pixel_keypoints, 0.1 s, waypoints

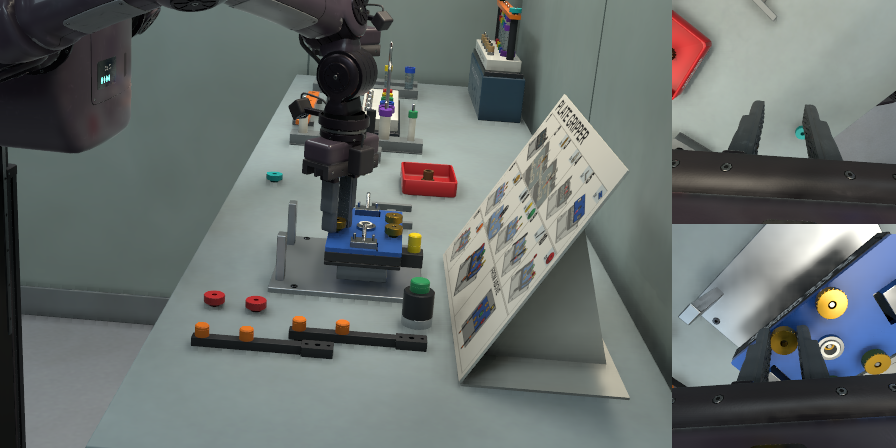R 2 -5 1417, -7 95 32, 63 -21 75, 24. L 13 -219 1748, -6 95 32, -82 13 -55, 36. Base. Camera 525, 6 -95 -32

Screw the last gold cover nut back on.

R507371500493494510508494490 L512207500493312500519309500 B501500500
